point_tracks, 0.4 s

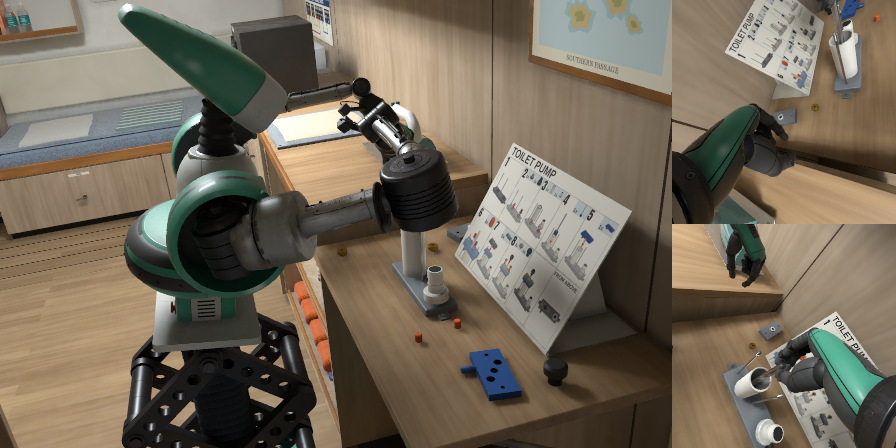R 158 -74 1357, 13 86 49, 63 -45 63, 0, tips 15 41 124, 24 59 126, 6 51 124, -10 43 56, -22 42 51. L 156 -144 1633, 9 90 42, -78 -19 59, 11, tips 15 -28 124, 15 -66 126, 6 -44 74, -10 -40 66, -22 -39 60. Base. Camera 1550, -10 -90 -42
0: (404.6, 136.7, 1.298)
1: (405.9, 190.5, 1.351)
2: (411.2, 186.6, 1.364)
3: (0.015, 0.041, 0.124)
4: (0.024, 0.059, 0.126)
5: (0.006, 0.051, 0.124)
6: (-0.010, 0.043, 0.056)
7: (-0.022, 0.042, 0.051)
10: (392.9, 122.1, 1.583)
11: (390.4, 166.3, 1.643)
12: (400.6, 168.0, 1.624)
13: (0.015, -0.028, 0.124)
14: (0.015, -0.066, 0.126)
15: (0.006, -0.044, 0.074)
16: (-0.010, -0.040, 0.066)
17: (-0.022, -0.039, 0.060)
base: (0.000, 0.000, 0.000)

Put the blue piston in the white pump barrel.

0: (404.3, 137.0, 1.298)
1: (405.7, 190.9, 1.350)
2: (411.7, 186.4, 1.365)
3: (0.015, 0.038, 0.124)
4: (0.025, 0.061, 0.126)
5: (0.006, 0.054, 0.125)
7: (-0.021, 0.042, 0.050)
10: (393.0, 122.1, 1.583)
11: (390.3, 166.3, 1.643)
12: (400.7, 168.0, 1.624)
14: (0.016, -0.065, 0.126)
16: (-0.010, -0.040, 0.065)
17: (-0.021, -0.039, 0.060)
